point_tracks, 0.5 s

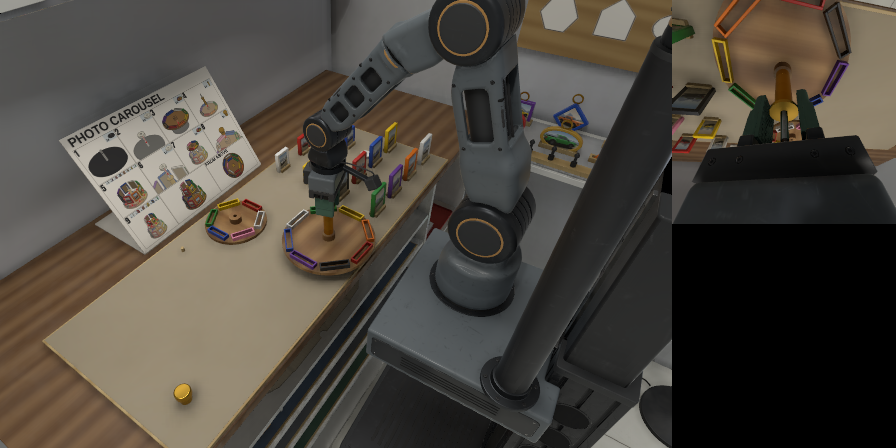R -18 -42 957, -1 73 68, -27 65 -71, 31. Base. Camera 770, -1 -72 -69
0: (326.7, 157.2, 0.876)
1: (330.1, 196.4, 0.976)
2: (323.4, 211.2, 0.939)
base: (0.000, 0.000, 0.000)

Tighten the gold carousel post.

0: (327.3, 157.3, 0.876)
1: (331.8, 195.2, 0.979)
2: (322.5, 212.6, 0.936)
